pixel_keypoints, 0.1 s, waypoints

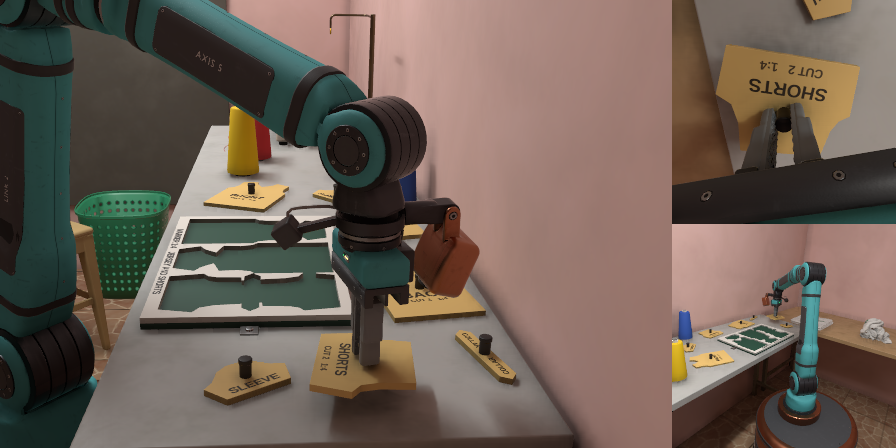R 32 132 780, -2 95 32, -29 -31 90, 15. Camera 430, 2 -95 -32

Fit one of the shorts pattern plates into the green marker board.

R476459568477615574472604556
